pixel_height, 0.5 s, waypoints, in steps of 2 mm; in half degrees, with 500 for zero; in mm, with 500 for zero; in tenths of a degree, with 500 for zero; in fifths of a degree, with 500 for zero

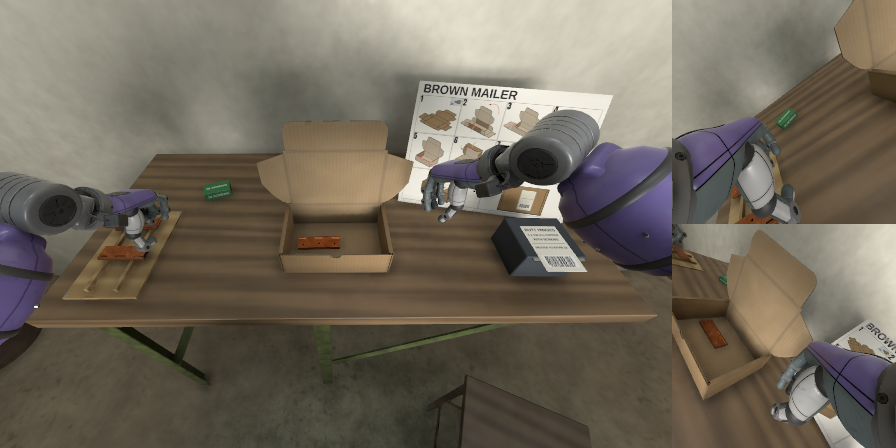R 199 367 365, -1 100 0, -43 0 90, 21, tips 15 29 125, 21 65 126, 4 64 125, -13 65 121. L -364 415 351, 0 100 5, 0 5 -100, 29, tips 16 -17 107, 16 -78 108, 6 -44 74, -10 -40 66. Base. Head 0 48. Camera 1306, 0 74 67, 100 0 0

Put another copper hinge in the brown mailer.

R436210469500500500499t500500500 L109239436502499501501t499501500i500500500m500500499r500500499 B500500500 E500499
